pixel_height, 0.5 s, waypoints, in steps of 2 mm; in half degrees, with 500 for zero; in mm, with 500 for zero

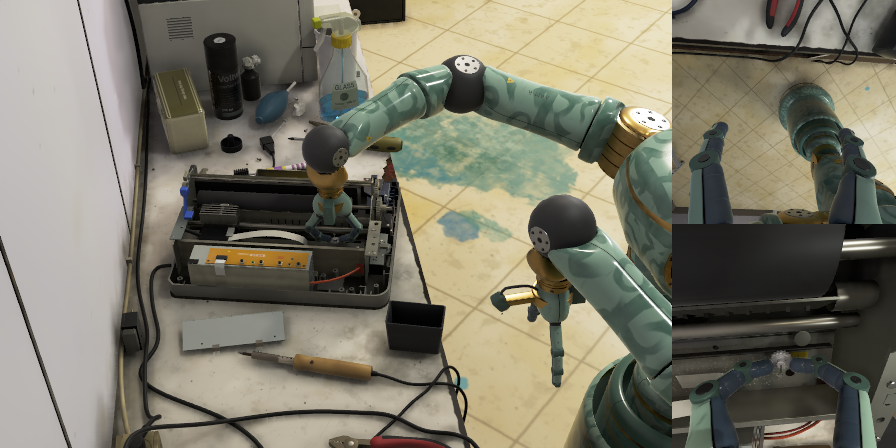R -33 929 1095, 5 100 -1, 99 -5 -12, 10, tips 0 -13 84, 0 9 84. L 205 790 743, 0 100 0, -11 0 99, 83, tips 0 50 96, 0 -49 97. Camera 1716, -2 63 78, 100 4 0

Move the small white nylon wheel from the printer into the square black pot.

R345218427500500501490t500504498i500495497 L543345463
